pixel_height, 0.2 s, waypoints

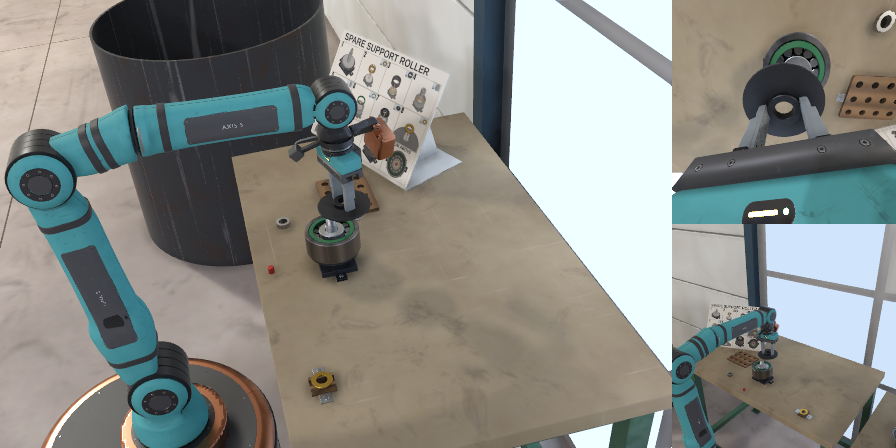R -72 888 1314, 0 100 0, -47 0 88, 43. Base. Camera 1063, -6 59 81, 100 10 0

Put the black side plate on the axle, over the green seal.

R328206149501505500491 B500500500
